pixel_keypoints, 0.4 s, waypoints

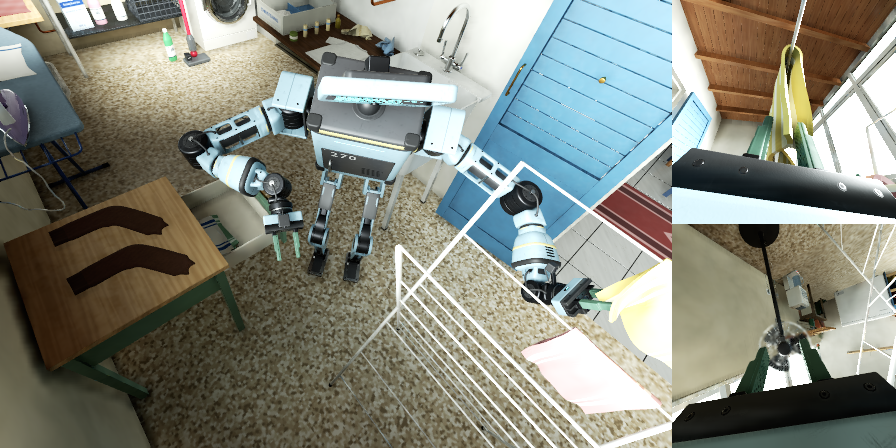R -137 90 957, 18 97 -15, 96 -14 22, 43. L 671 187 800, 28 -10 -95, -80 53 -29, 31. Base. Camera 1806, 10 -58 -81

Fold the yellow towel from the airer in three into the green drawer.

L730608496771626496783607496 B500500500
